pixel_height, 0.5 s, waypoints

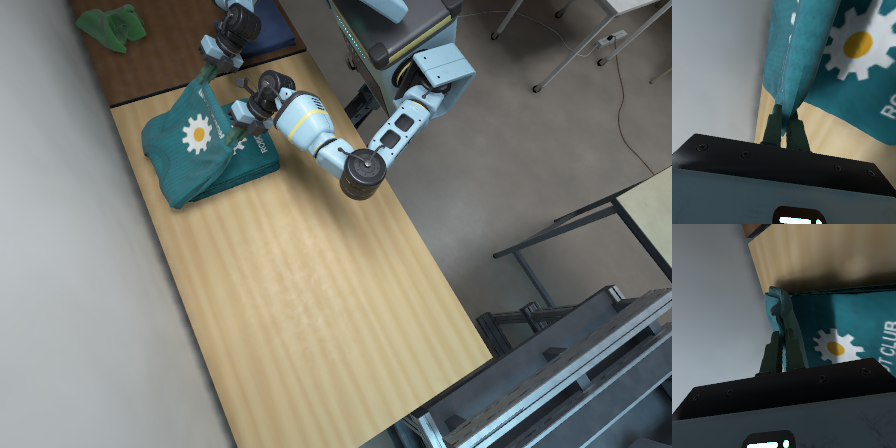R -298 804 716, -63 71 -32, 63 70 32, 7. L -197 804 514, -63 71 -32, 63 70 33, 8. Base. Camera 1005, 11 94 33, 99 -12 0

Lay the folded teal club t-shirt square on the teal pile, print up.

R234091120490500518499 L261146119490500519499 B500500500
